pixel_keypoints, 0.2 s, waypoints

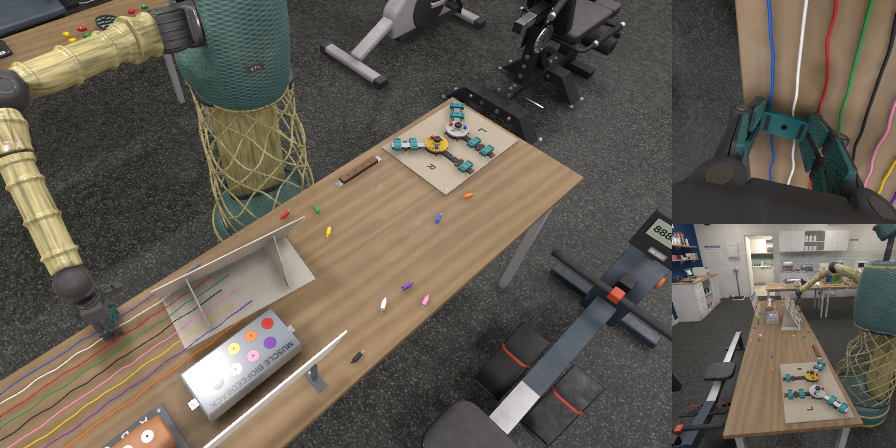R -635 282 1310, 0 61 79, 45 71 -54, 55. Base. Camera 1232, 0 -61 -79

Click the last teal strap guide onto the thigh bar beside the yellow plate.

R255613491272630490276658494 B500500500
